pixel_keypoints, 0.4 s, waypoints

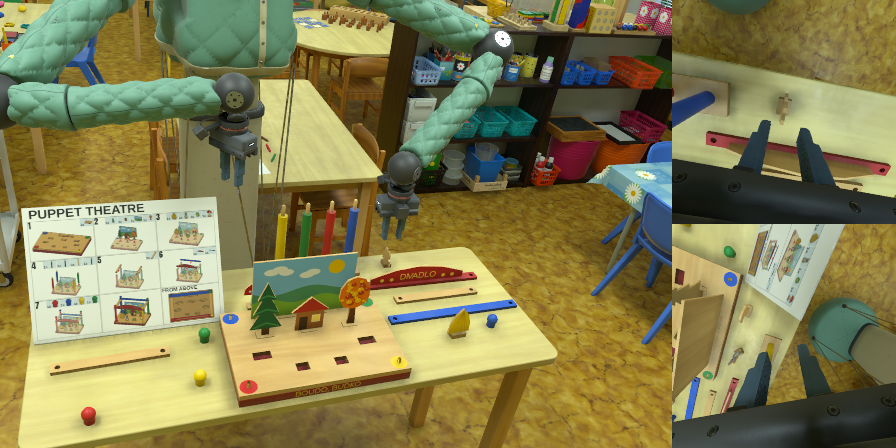R -245 -109 1427, -11 85 52, -79 -39 46, 32. L 155 29 1694, -11 84 53, 96 -5 29, 32. Camera 1006, 11 -84 -53

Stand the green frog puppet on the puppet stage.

R397360500 L556492523559544522542546522
